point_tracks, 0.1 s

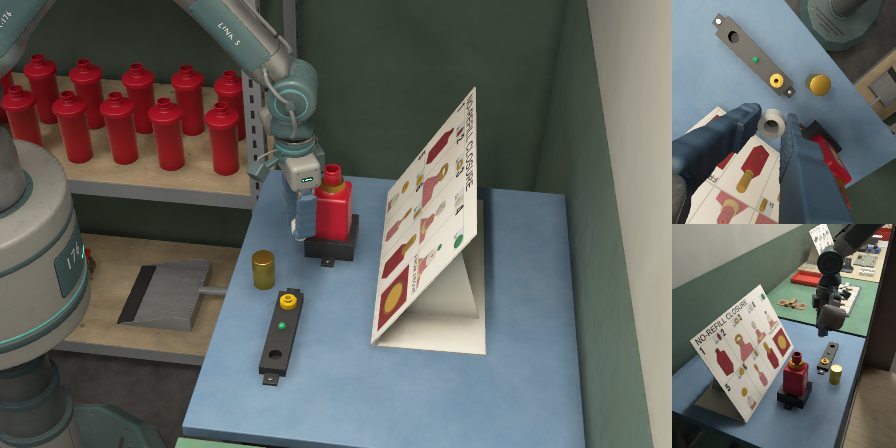R -64 -7 1533, 0 77 63, -34 -60 73, 27. Base. Camera 1955, 0 -77 -64
0: (294.4, 159.8, 1.457)
1: (301.0, 227.1, 1.516)
2: (292.3, 210.3, 1.550)
base: (0.000, 0.000, 0.000)

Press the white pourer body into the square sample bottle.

0: (301.0, 138.0, 1.472)
1: (309.9, 202.3, 1.538)
2: (295.4, 191.6, 1.561)
